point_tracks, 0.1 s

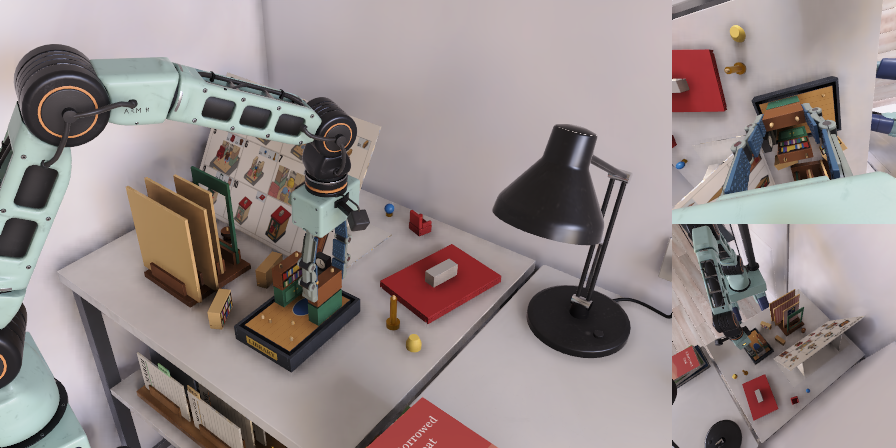R -18 88 1121, -2 80 60, -62 46 -63, 63. Base. Camera 817, -3 -82 -57
0: (324.8, 217.7, 1.049)
1: (339.5, 263.7, 1.147)
2: (307.8, 289.2, 1.095)
base: (0.000, 0.000, 0.000)

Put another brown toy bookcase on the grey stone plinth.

0: (324.8, 219.3, 1.050)
1: (337.9, 266.4, 1.146)
2: (309.7, 289.1, 1.099)
